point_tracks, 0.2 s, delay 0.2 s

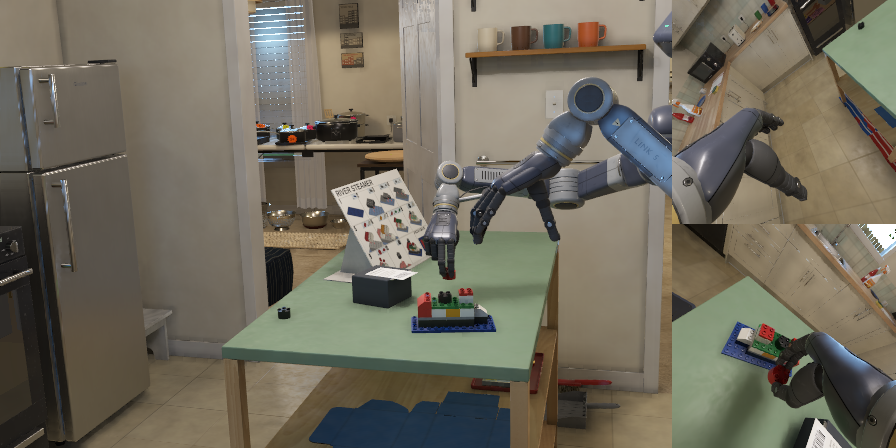R 273 110 1935, 5 98 20, -30 21 -93, 23, tips 15 27 124, 24 65 125, 6 65 125, -11 42 56, -22 41 51. L 288 16 1279, 5 98 20, 98 -1 -21, 96, tips 15 12 123, 21 -106 124, 4 -106 125, -13 -107 122, -28 -104 102. Base. Camera 1426, -5 -98 -20
0: (446.7, 220.0, 1.910)
1: (449.3, 266.3, 1.955)
2: (446.3, 271.0, 1.914)
3: (0.015, 0.027, 0.124)
4: (0.024, 0.065, 0.125)
5: (0.006, 0.065, 0.125)
6: (-0.011, 0.042, 0.056)
7: (-0.022, 0.041, 0.051)
10: (514.8, 158.6, 1.254)
11: (552.8, 233.1, 1.267)
12: (478.4, 233.4, 1.291)
13: (0.015, 0.012, 0.123)
14: (0.021, -0.106, 0.124)
15: (0.004, -0.106, 0.125)
16: (-0.013, -0.107, 0.122)
17: (-0.028, -0.104, 0.102)
base: (0.000, 0.000, 0.000)

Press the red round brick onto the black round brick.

0: (441.9, 226.7, 1.827)
1: (442.9, 275.8, 1.865)
2: (443.4, 279.1, 1.837)
3: (0.018, 0.056, 0.114)
4: (0.022, 0.049, 0.120)
5: (0.005, 0.052, 0.119)
6: (-0.011, 0.043, 0.056)
7: (-0.021, 0.041, 0.052)
10: (514.9, 158.9, 1.254)
11: (552.9, 233.5, 1.266)
12: (478.4, 233.8, 1.291)
